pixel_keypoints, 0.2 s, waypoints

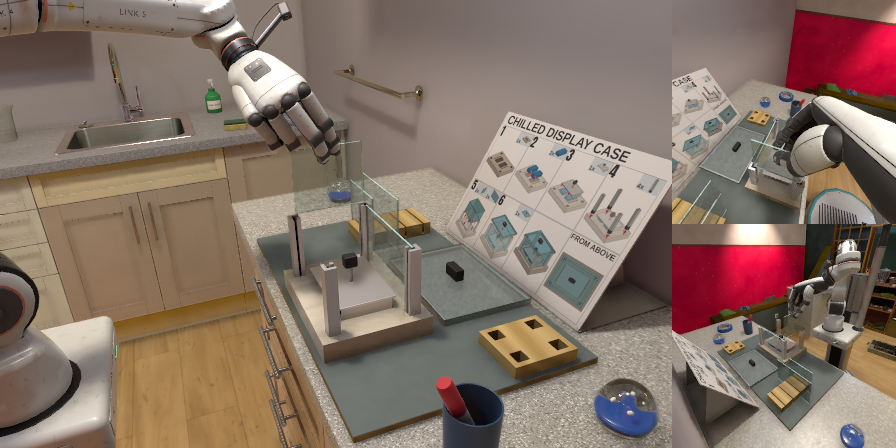R -20 -127 861, 51 73 45, 32 33 -89, 0, tips 22 57 176, 34 76 177, 10 75 178, -14 61 79, -31 59 72. Base. Camera 1430, -6 -91 -42

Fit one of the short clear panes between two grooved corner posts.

R448300503485389502489392502t502520492i498492497m499489494r500500499l501499501 B500500500
